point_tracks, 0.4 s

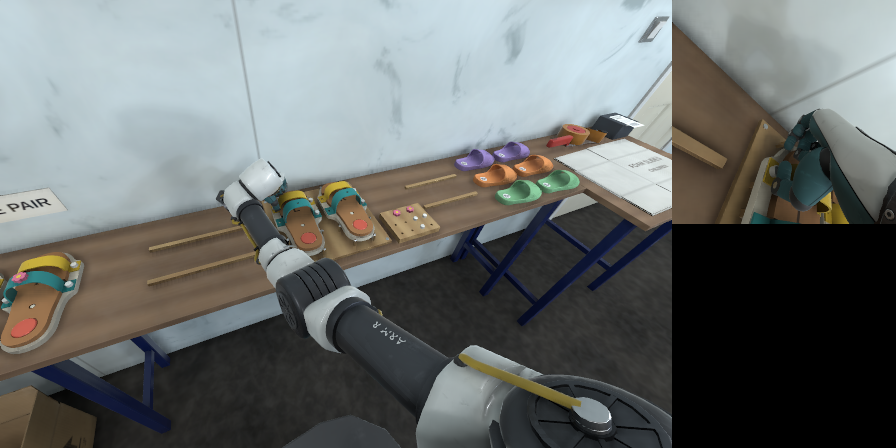R -178 -61 836, 17 56 81, -33 -74 58, 7, tips 16 32 102, 18 65 108, 6 44 74, -10 40 66, -21 39 60. Base. Head -30 40. Camera 583, 5 -71 -70
0: (259.5, 173.9, 0.739)
1: (276.0, 205.6, 0.828)
2: (274.1, 199.1, 0.844)
3: (0.016, 0.032, 0.102)
4: (0.018, 0.065, 0.108)
5: (0.006, 0.044, 0.074)
6: (-0.010, 0.040, 0.066)
7: (-0.021, 0.039, 0.060)
base: (0.000, 0.000, 0.000)
head: (-0.518, 0.698)

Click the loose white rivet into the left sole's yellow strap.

0: (259.9, 177.0, 0.742)
1: (276.9, 209.6, 0.828)
2: (274.3, 200.8, 0.850)
3: (0.021, 0.021, 0.112)
4: (0.018, 0.064, 0.107)
7: (-0.021, 0.039, 0.059)
head: (-0.515, 0.699)
